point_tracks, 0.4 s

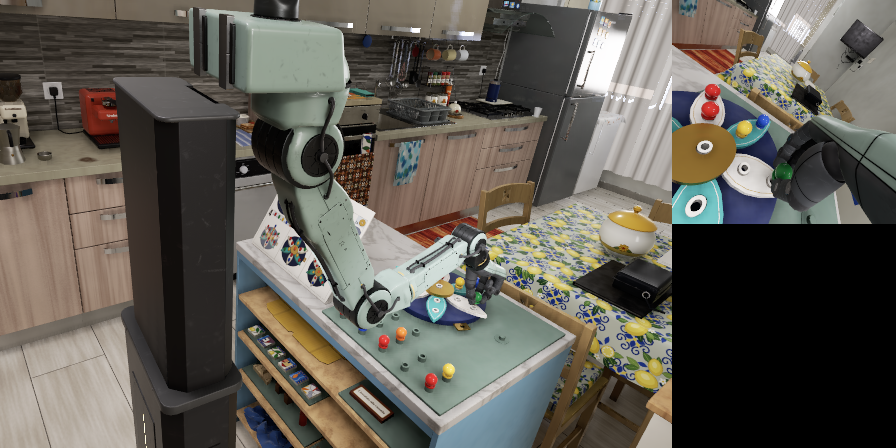R 402 210 1380, -7 89 45, 82 -21 53, 12, tips 20 39 148, 31 71 150, 8 70 149, -13 51 68. Base. Camera 812, 11 -90 -43
0: (484.5, 260.7, 1.326)
1: (471.9, 298.2, 1.372)
2: (479.4, 295.0, 1.389)
3: (0.020, 0.039, 0.148)
4: (0.031, 0.071, 0.150)
5: (0.008, 0.070, 0.149)
6: (-0.013, 0.051, 0.068)
base: (0.000, 0.000, 0.000)

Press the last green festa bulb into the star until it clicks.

0: (483.6, 262.5, 1.327)
1: (472.6, 299.3, 1.376)
2: (477.2, 297.3, 1.387)
3: (0.021, 0.055, 0.143)
4: (0.030, 0.064, 0.147)
5: (0.007, 0.063, 0.146)
6: (-0.013, 0.050, 0.068)
